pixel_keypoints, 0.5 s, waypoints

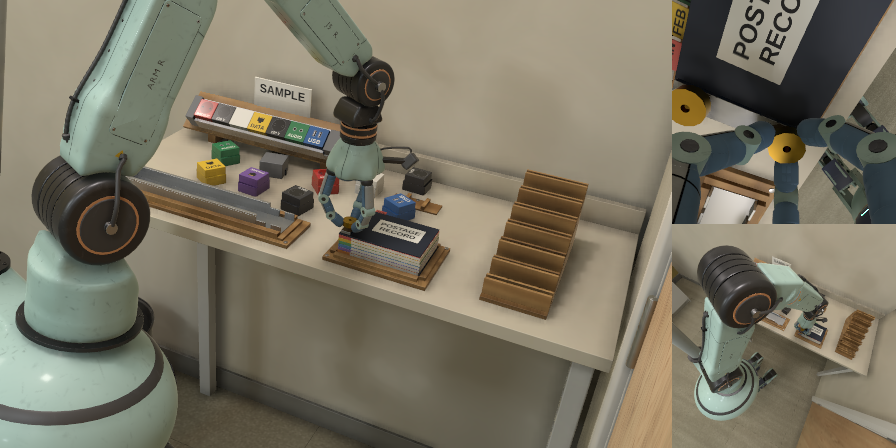R 25 -9 1288, -7 87 50, -50 40 -77, 19, tips 0 -16 146, 16 10 146, -15 11 146. Base. Camera 698, 7 -87 -49

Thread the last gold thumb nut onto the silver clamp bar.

R519396501518487495509494506t499507497i484495493m513491493
